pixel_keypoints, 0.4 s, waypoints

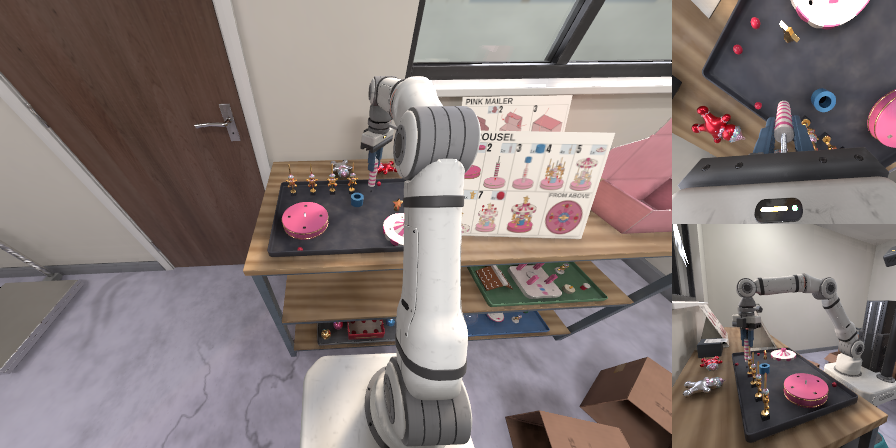R 129 -199 761, 0 71 71, -67 53 -53, 23. Base. Camera 518, 0 -71 -71

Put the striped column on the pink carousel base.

R529361429526413439525420436 B500500500
